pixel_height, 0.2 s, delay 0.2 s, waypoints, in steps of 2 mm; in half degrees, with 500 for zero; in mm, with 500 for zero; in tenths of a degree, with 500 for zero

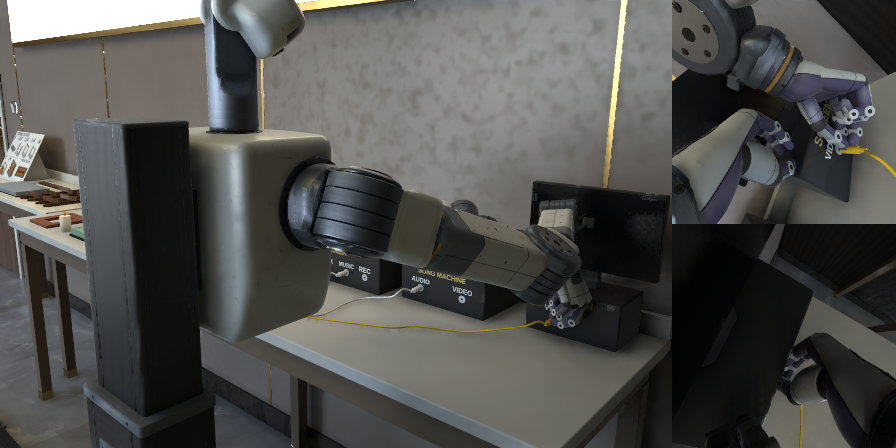R 469 473 1194, -24 87 44, 52 50 -69, 0, tips 15 44 122, 23 54 124, 6 58 125, -10 41 60, -21 40 55. L 456 406 1259, 47 86 19, -88 44 17, 12, tips 15 -34 124, 24 -60 126, 6 -60 125, -10 -40 66, -22 -39 60. Base. Camera 1326, 0 22 97, 100 0 0

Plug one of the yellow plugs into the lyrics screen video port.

R553317424500490501527t500482502i501513501m500510500r500498505l499500503 L541280455499501501513t506515503i500500499m501500500r500500500l500500500 B500499500
